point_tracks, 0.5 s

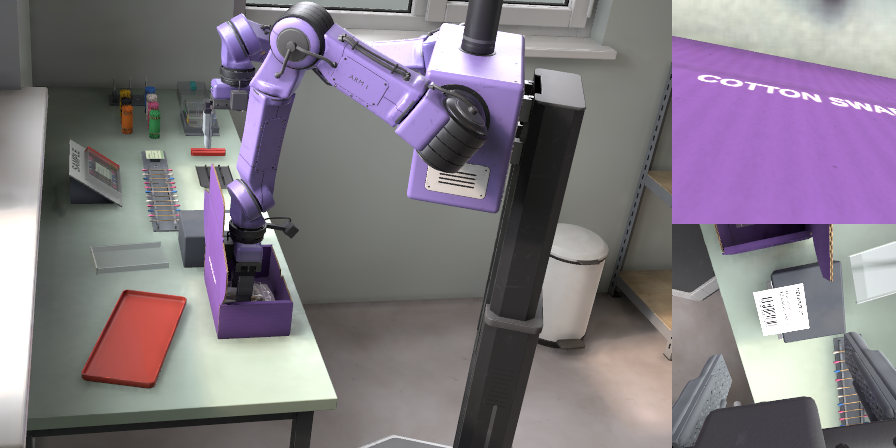R -205 -166 1910, -9 91 40, -97 2 -26, 94. L -184 132 1838, -14 88 45, -24 -47 85, 53. Base. Camera 1011, 11 -88 -46
0: (235.9, 82.2, 1.862)
1: (260.8, 140.4, 1.925)
2: (204.5, 140.0, 1.895)
10: (245.5, 236.8, 1.784)
11: (236.9, 281.3, 1.869)
12: (242.6, 301.5, 1.807)
base: (0.000, 0.000, 0.000)

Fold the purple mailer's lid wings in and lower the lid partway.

0: (236.0, 82.2, 1.862)
1: (252.2, 140.4, 1.920)
2: (213.5, 140.1, 1.900)
10: (245.6, 237.8, 1.784)
11: (236.0, 279.2, 1.879)
12: (243.4, 305.5, 1.798)
